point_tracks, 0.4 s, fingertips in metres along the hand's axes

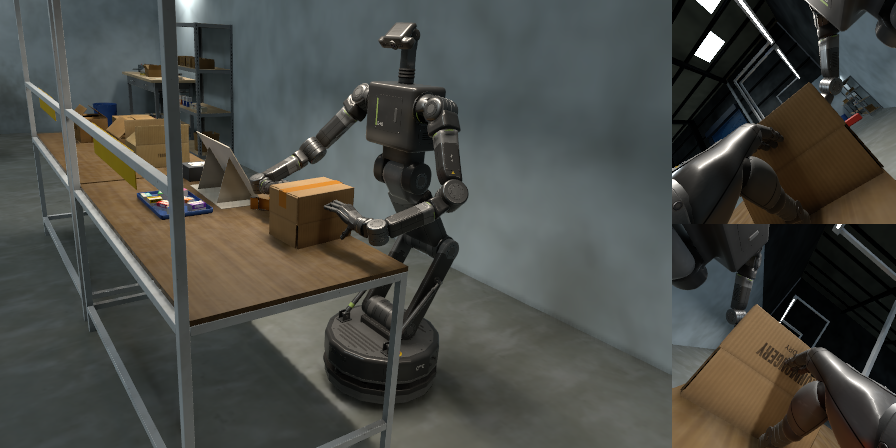R -174 -86 2131, 49 77 -40, 42 -61 -67, 96, tips 15 -12 123, 20 104 125, 4 104 125, -13 107 122, -28 103 103. L 5 -8 1934, -56 32 76, 33 93 -15, 96, tips 15 12 123, 21 -105 124, 4 -103 125, -13 -107 122, -28 -104 102. Base. Camera 1491, 5 -94 -32
0: (277.4, 179.1, 2.179)
1: (285.9, 210.6, 2.170)
2: (296.5, 192.0, 2.092)
3 thumb: (0.015, -0.012, 0.123)
4 index: (0.020, 0.104, 0.125)
5 middle: (0.004, 0.104, 0.125)
6 ring: (-0.013, 0.107, 0.122)
7 little: (-0.028, 0.103, 0.103)
10: (356.0, 209.2, 1.842)
11: (341.7, 235.7, 1.925)
12: (331.0, 205.8, 1.942)
13 thumb: (0.015, 0.012, 0.123)
14 index: (0.021, -0.105, 0.124)
15 middle: (0.004, -0.103, 0.125)
16 ring: (-0.013, -0.107, 0.122)
17 little: (-0.028, -0.104, 0.102)
base: (0.000, 0.000, 0.000)

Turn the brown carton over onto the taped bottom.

0: (278.3, 178.7, 2.174)
1: (286.9, 210.3, 2.167)
2: (297.4, 192.0, 2.088)
4 index: (0.021, 0.107, 0.124)
5 middle: (0.003, 0.109, 0.126)
6 ring: (-0.013, 0.107, 0.121)
7 little: (-0.028, 0.104, 0.102)
10: (355.2, 208.1, 1.846)
11: (341.5, 234.7, 1.929)
12: (330.4, 204.9, 1.946)
14 index: (0.021, -0.106, 0.124)
15 middle: (0.004, -0.109, 0.125)
16 ring: (-0.013, -0.106, 0.122)
